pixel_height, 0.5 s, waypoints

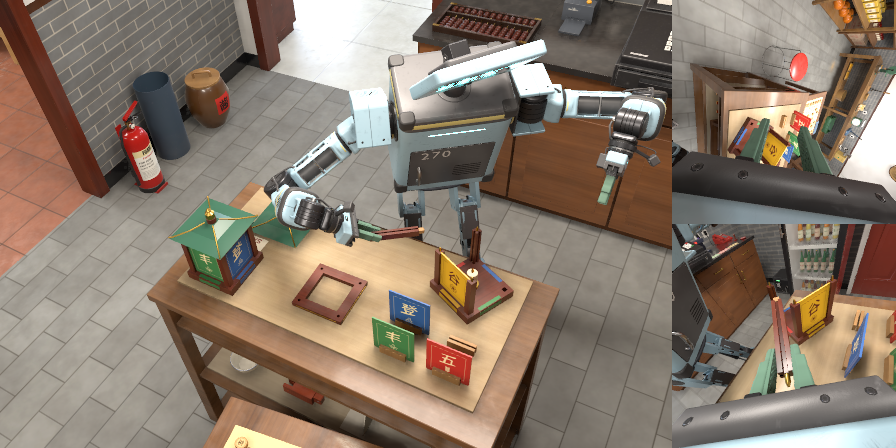R -8 1368 1270, 84 53 7, 9 0 -100, 19. L 592 1263 1248, -36 71 -61, -36 -71 -61, 40. Base. Camera 1609, -6 72 69, 100 9 0

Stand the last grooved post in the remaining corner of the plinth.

R409237277456457521481 L602198346 B500500500
